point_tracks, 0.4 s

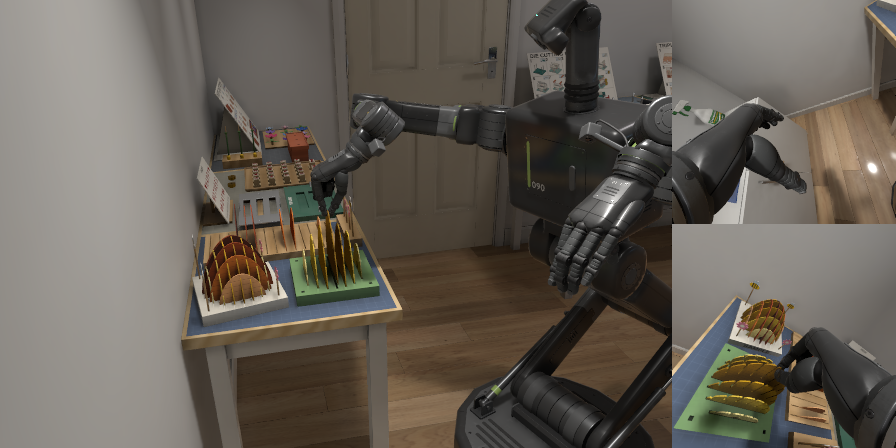R -20 -29 1214, -7 92 38, -100 -6 -5, 0, tips 15 40 124, 17 51 125, 7 45 63, -10 43 56, -22 41 51. L 362 64 802, 6 91 40, 87 -24 43, 96, tips 15 12 123, 21 -106 124, 4 -106 125, -13 -107 122, -28 -104 102. Base. Camera 629, -5 -91 -40
0: (329.8, 156.5, 1.169)
1: (330.5, 209.8, 1.215)
2: (321.4, 209.3, 1.214)
3: (0.015, 0.040, 0.124)
4: (0.017, 0.051, 0.125)
5: (0.007, 0.045, 0.063)
6: (-0.010, 0.043, 0.056)
7: (-0.022, 0.041, 0.051)
10: (595.8, 189.5, 0.754)
11: (611.2, 256.6, 0.827)
12: (556.8, 278.6, 0.778)
13: (0.015, 0.012, 0.123)
14: (0.021, -0.106, 0.124)
15: (0.004, -0.106, 0.125)
16: (-0.013, -0.107, 0.122)
17: (-0.028, -0.104, 0.102)
base: (0.000, 0.000, 0.000)

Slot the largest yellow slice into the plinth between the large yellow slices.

0: (330.8, 159.1, 1.172)
1: (330.7, 212.2, 1.217)
2: (321.6, 211.5, 1.216)
3: (0.018, 0.052, 0.119)
4: (0.019, 0.039, 0.121)
5: (0.007, 0.044, 0.064)
6: (-0.010, 0.043, 0.055)
7: (-0.021, 0.041, 0.051)
10: (595.8, 189.5, 0.754)
11: (611.1, 256.6, 0.827)
12: (556.7, 278.6, 0.778)
